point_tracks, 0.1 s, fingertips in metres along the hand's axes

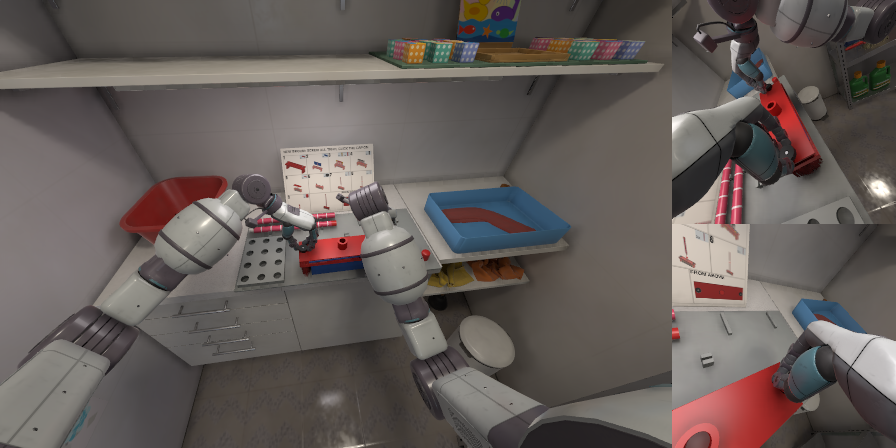R 149 43 788, 0 74 67, 70 -48 53, 0, tips 33 52 150, 29 65 152, 5 73 154. L -111 71 752, 0 74 67, -99 11 -12, 13, tips 22 -38 153, 31 -78 155, 6 -65 152. Base. Head -8 42. Camera 1551, 0 -74 -67
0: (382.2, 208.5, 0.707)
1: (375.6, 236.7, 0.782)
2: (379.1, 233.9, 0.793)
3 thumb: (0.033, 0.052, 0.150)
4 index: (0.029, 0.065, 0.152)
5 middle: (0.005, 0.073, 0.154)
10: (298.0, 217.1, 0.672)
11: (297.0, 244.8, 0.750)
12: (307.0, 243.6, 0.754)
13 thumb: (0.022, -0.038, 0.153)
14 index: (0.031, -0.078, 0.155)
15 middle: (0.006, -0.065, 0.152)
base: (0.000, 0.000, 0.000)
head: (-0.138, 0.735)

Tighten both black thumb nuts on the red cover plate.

0: (382.2, 208.6, 0.707)
1: (375.6, 236.8, 0.782)
2: (379.0, 233.9, 0.793)
3 thumb: (0.026, 0.074, 0.140)
4 index: (0.029, 0.050, 0.145)
5 middle: (0.006, 0.060, 0.149)
10: (298.0, 217.0, 0.671)
11: (299.0, 244.5, 0.750)
12: (305.0, 243.8, 0.753)
13 thumb: (0.028, -0.060, 0.145)
14 index: (0.029, -0.055, 0.146)
15 middle: (0.006, -0.065, 0.153)
